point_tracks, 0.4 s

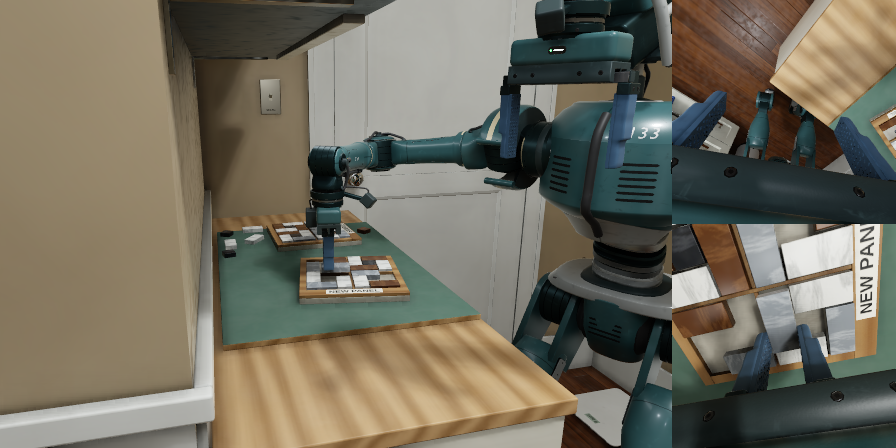R -16 78 1025, 1 97 25, 5 25 -97, 28. L 248 -81 550, 1 97 25, -64 -19 74, 110. Base. Camera 398, -1 -97 -25
0: (326.7, 204.1, 0.995)
1: (327.0, 256.7, 1.048)
2: (327.9, 264.1, 1.002)
10: (568.6, 36.9, 0.519)
11: (504.3, 146.5, 0.598)
12: (618.5, 155.9, 0.501)
base: (0.000, 0.000, 0.000)

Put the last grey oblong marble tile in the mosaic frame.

0: (327.2, 205.4, 0.996)
1: (327.1, 258.2, 1.047)
2: (327.9, 264.8, 1.006)
10: (568.7, 36.9, 0.519)
11: (504.3, 146.6, 0.598)
12: (618.6, 156.0, 0.501)
